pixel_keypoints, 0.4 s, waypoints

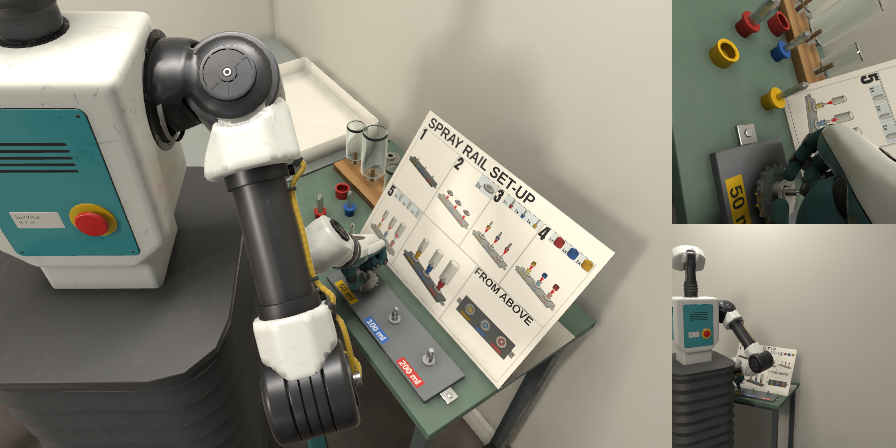R 56 107 1039, 28 75 60, 33 -66 67, 10, tips 17 29 107, 18 64 108, 6 44 66, -10 42 59, -21 40 53. Base. Camera 1631, 0 -69 -72

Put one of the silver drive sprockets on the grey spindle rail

R511513499525590498530570501t500497500i500502500m500500500r500500500l500500500 B500500500
